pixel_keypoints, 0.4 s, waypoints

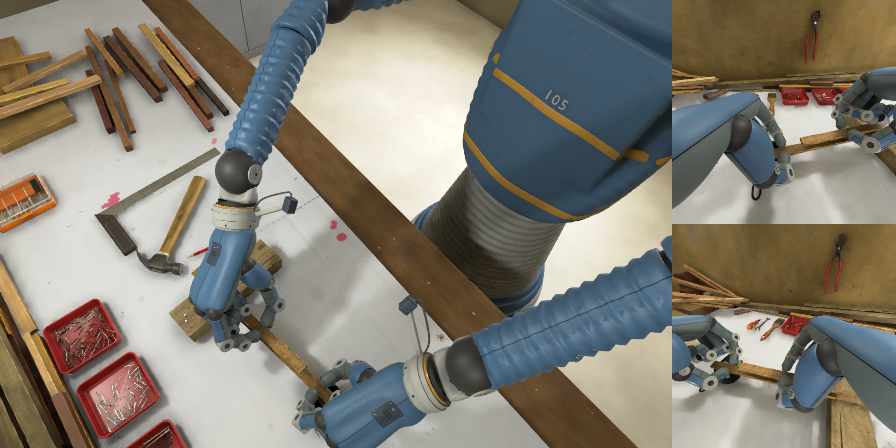R -147 210 812, 37 76 54, -65 63 -43, 3, tips 29 53 176, 33 92 179, 11 72 102, -19 69 90. L -34 312 786, -46 14 88, 66 -61 44, 4, tips 30 -53 176, 33 -93 179, 11 -72 102, -19 -69 90. Camera 877, 3 -52 -85

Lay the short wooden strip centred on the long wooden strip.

R395599503428655500421665503t501503499i500498499m500500501r500500502 L512767501484739499478750503t501494498i501505498m500501500r500500500
